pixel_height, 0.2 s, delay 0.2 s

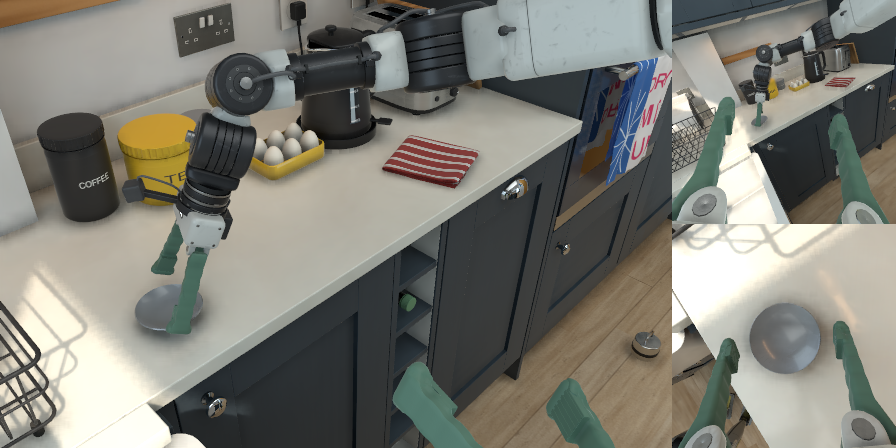R -248 628 706, -38 91 -15, -37 0 93, 124. L 108 359 294, -31 7 95, 87 42 26, 124. Camera 943, 0 58 82, 100 1 0

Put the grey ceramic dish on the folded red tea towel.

R167305297500500500500 L494396584500500500500
